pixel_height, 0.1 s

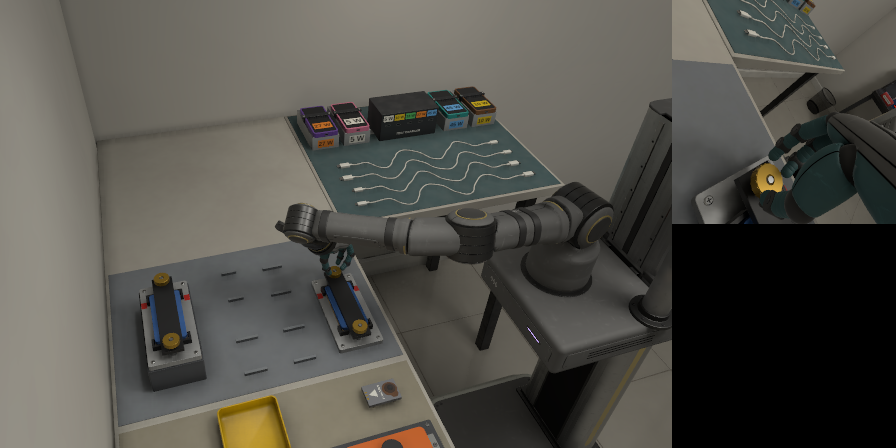R 35 926 958, 0 100 -1, 75 1 66, 24, tips 10 21 104, 23 59 106, 3 55 104. Base. Camera 988, 3 64 77, 100 -4 0

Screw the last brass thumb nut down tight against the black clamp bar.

R334264069500500500516t502490500i499510499m501512500
